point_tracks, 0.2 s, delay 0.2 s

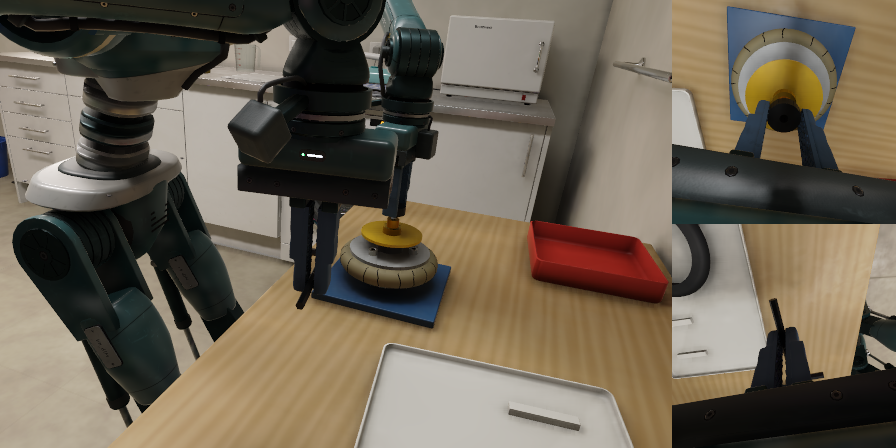R -19 42 389, -7 92 38, -98 -13 14, 6. L 87 -29 694, -7 92 38, 43 -32 85, 31. Base. Camera 371, 6 -92 -38
0: (319.7, 128.6, 0.343)
1: (326.7, 276.3, 0.387)
2: (296.4, 271.8, 0.391)
10: (404.2, 121.1, 0.648)
11: (399.4, 198.4, 0.715)
12: (388.2, 208.1, 0.672)
base: (0.000, 0.000, 0.000)

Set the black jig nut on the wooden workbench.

0: (319.9, 128.5, 0.343)
1: (323.6, 275.7, 0.388)
2: (299.7, 272.1, 0.390)
10: (404.8, 120.9, 0.649)
11: (390.4, 200.6, 0.703)
12: (397.8, 205.2, 0.686)
